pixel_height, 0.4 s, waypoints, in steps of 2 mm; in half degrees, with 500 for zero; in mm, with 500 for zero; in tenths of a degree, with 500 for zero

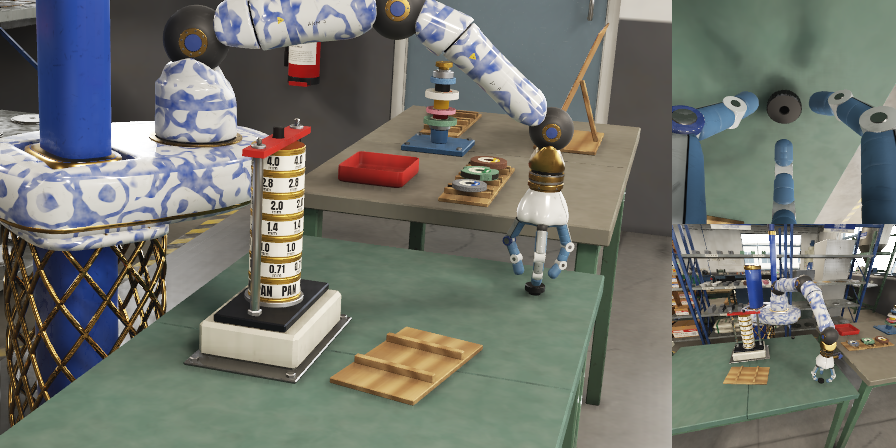R 376 603 1847, -1 100 0, 78 0 -63, 50, tips 0 -33 147, 28 16 147, -28 16 147. Base. Camera 1384, 1 28 96, 100 -4 0

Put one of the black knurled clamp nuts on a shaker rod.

R535281380500500500486t500508500i494496500m506496500 B500500500
